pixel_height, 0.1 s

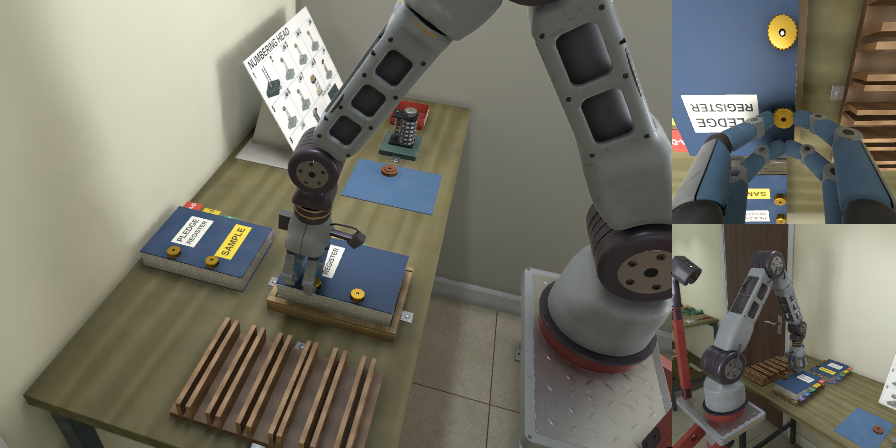R -23 666 638, -7 100 2, -27 0 -96, 18, tips 18 -17 147, 18 17 146, -18 6 142, -18 -5 142. Base. Camera 747, 3 65 76, 100 -5 0

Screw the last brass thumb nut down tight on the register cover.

R306273082500554501485t500517493i500478490m500490496r500510495 B500500500
